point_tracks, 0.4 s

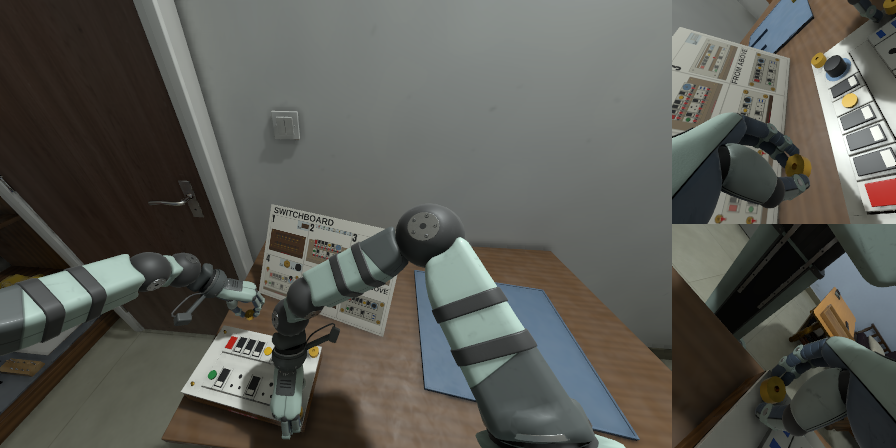R -79 375 453, 0 81 59, -7 59 -81, 29, tips 12 19 104, 20 60 105, 6 61 105, -8 34 53. L -226 230 582, 0 81 59, -96 16 -22, 17, tips 12 -24 104, 20 -54 105, 6 -53 105, -9 -36 47. Base. Camera 1413, 0 -81 -59
0: (288.4, 385.9, 0.382)
1: (298.2, 393.8, 0.472)
2: (293.1, 424.3, 0.433)
3: (0.012, 0.019, 0.104)
4: (0.020, 0.060, 0.105)
5: (0.006, 0.061, 0.105)
6: (-0.008, 0.034, 0.053)
10: (236.1, 281.1, 0.511)
11: (240.6, 313.2, 0.578)
12: (255.4, 309.7, 0.586)
13: (0.012, -0.024, 0.104)
14: (0.020, -0.054, 0.105)
15: (0.006, -0.053, 0.105)
16: (-0.009, -0.036, 0.047)
base: (0.000, 0.000, 0.000)

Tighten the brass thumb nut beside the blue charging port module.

0: (287.6, 386.2, 0.381)
1: (291.0, 399.7, 0.464)
2: (299.4, 419.3, 0.438)
3: (0.013, 0.026, 0.104)
4: (0.020, 0.056, 0.105)
5: (0.005, 0.057, 0.105)
6: (-0.009, 0.034, 0.055)
10: (235.4, 281.4, 0.510)
11: (243.1, 312.7, 0.578)
12: (252.0, 310.7, 0.583)
13: (0.015, -0.039, 0.100)
14: (0.019, -0.045, 0.102)
15: (0.005, -0.047, 0.103)
